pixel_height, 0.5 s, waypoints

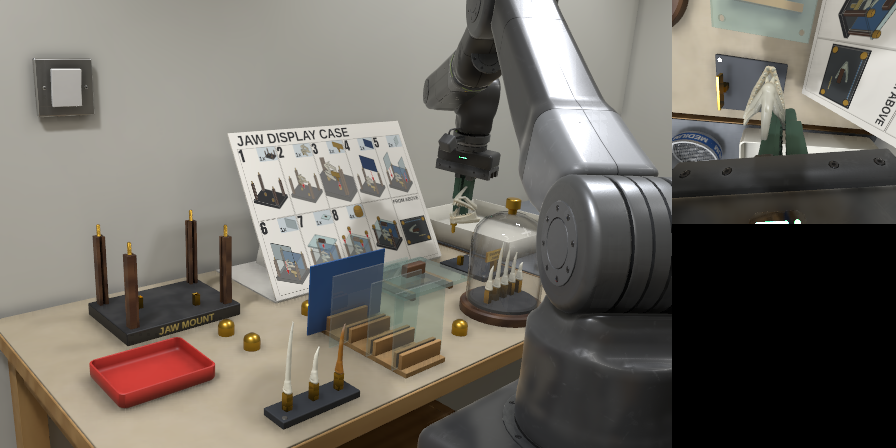R 259 319 1270, -4 100 8, -82 -8 57, 4. Base. Camera 436, 1 27 96, 100 -4 0

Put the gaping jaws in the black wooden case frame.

R378192161533500507497 B500500500
